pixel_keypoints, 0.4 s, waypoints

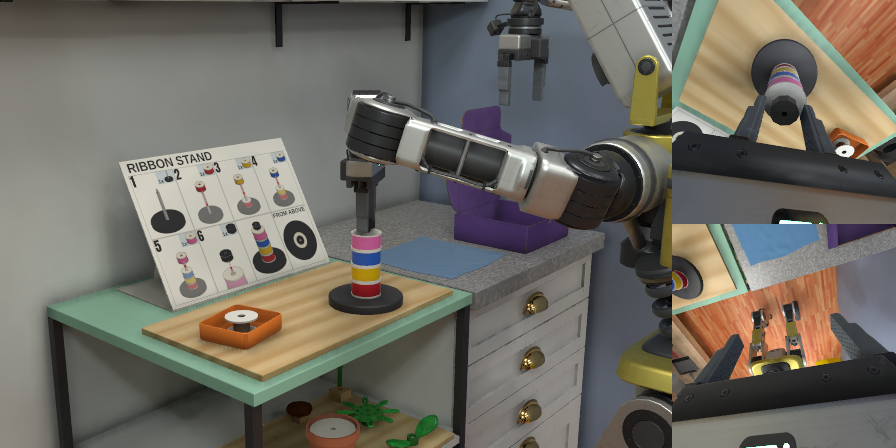R 367 -252 1646, 0 97 25, 70 -18 69, 110. L 55 -5 1523, 0 97 25, -27 24 -93, 44. Base. Camera 1412, 0 -97 -25

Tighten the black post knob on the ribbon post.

R685217500 L529397500540499503519489497 B501500500
